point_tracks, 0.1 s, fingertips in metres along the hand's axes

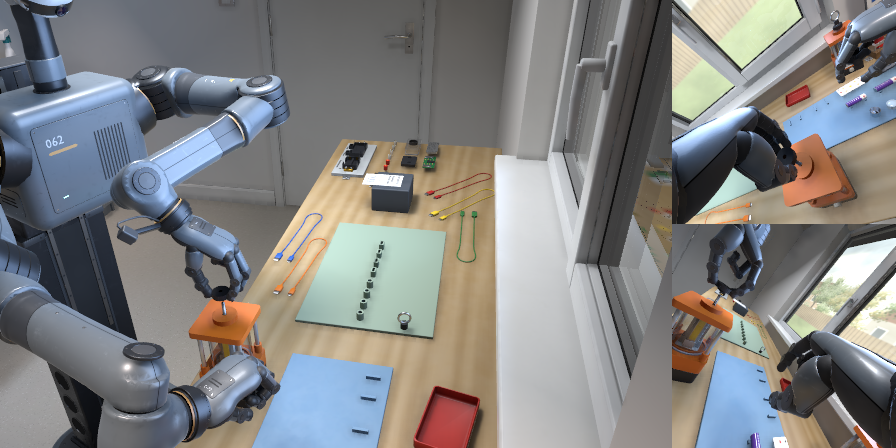R -117 252 818, 33 55 76, 53 -78 33, 18, tips 17 23 123, 26 70 125, 6 44 75, -13 40 67. L -200 114 971, 4 87 49, -100 0 8, 24, tips 17 -27 123, 25 -68 125, 6 -67 125, -14 -43 56. Base. Camera 797, -3 -87 -49
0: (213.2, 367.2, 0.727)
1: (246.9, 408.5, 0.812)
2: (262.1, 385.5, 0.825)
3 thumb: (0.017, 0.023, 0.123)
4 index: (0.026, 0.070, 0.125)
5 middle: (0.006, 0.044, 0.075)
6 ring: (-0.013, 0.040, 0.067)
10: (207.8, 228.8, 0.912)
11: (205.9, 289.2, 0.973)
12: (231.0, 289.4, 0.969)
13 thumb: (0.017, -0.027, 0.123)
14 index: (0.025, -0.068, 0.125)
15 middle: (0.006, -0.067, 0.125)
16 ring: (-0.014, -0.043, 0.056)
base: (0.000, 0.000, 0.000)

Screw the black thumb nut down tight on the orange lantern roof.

0: (213.4, 366.9, 0.727)
1: (247.0, 408.3, 0.812)
2: (262.3, 385.4, 0.825)
5 middle: (0.006, 0.044, 0.076)
10: (208.3, 232.1, 0.915)
11: (210.7, 292.1, 0.975)
12: (227.1, 292.2, 0.973)
13 thumb: (0.017, -0.037, 0.121)
14 index: (0.025, -0.062, 0.123)
15 middle: (0.006, -0.062, 0.123)
16 ring: (-0.013, -0.042, 0.056)
